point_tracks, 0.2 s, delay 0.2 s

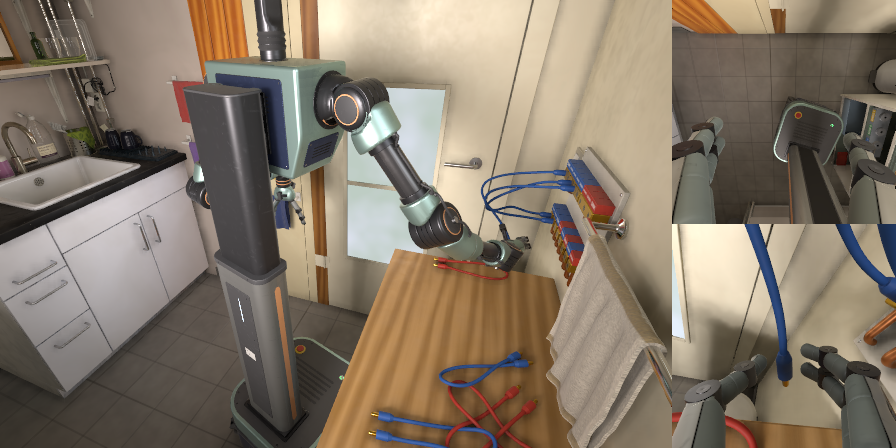R 600 71 1160, 51 -8 86, 82 -26 -51, 36, tips 0 -28 146, 12 26 146, -12 26 146. L -202 -26 1402, 2 86 51, 92 19 -35, 126, tips 0 75 145, 12 -74 147, -12 -74 147. Base. Camera 1523, -2 -86 -51
0: (507.3, 248.9, 1.057)
1: (500.9, 245.6, 1.174)
2: (518.7, 241.8, 1.146)
3: (0.000, -0.028, 0.146)
4: (0.012, 0.026, 0.146)
5: (-0.012, 0.026, 0.146)
10: (283.5, 190.4, 1.341)
11: (301.8, 220.0, 1.376)
12: (271.3, 213.6, 1.428)
13: (0.000, 0.075, 0.145)
14: (0.012, -0.074, 0.147)
15: (-0.012, -0.074, 0.147)
base: (0.000, 0.000, 0.000)

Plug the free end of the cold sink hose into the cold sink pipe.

0: (507.2, 249.4, 1.058)
1: (502.2, 245.5, 1.173)
2: (516.9, 242.2, 1.149)
3: (0.000, -0.022, 0.146)
4: (0.012, 0.021, 0.146)
5: (-0.012, 0.022, 0.146)
